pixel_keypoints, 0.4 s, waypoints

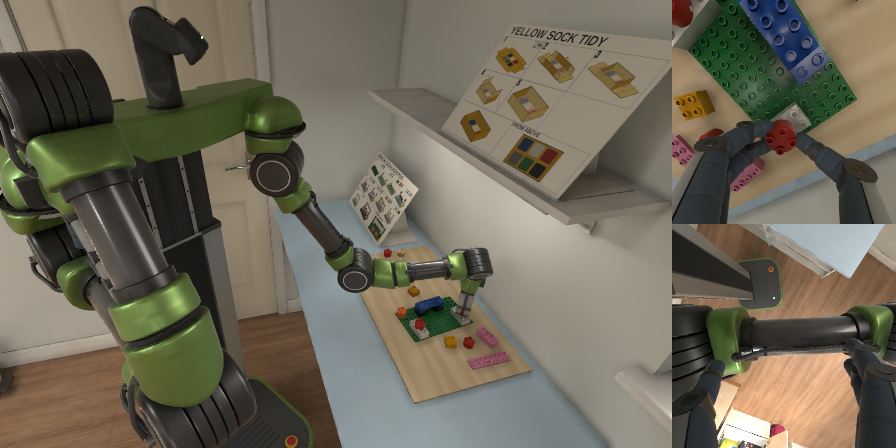R -311 49 481, -2 84 54, 76 36 -54, 126, tips 0 -75 146, 12 74 147, -12 74 147. L 415 273 1189, -4 87 50, 38 -45 81, 22, tips 0 19 144, 12 -20 146, -12 -20 146. Base. Camera 1699, 2 -84 -54

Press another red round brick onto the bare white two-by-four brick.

R232430499245521499290590499 L632584505624623500623631510t500474488i500523490m500522491 B500500500
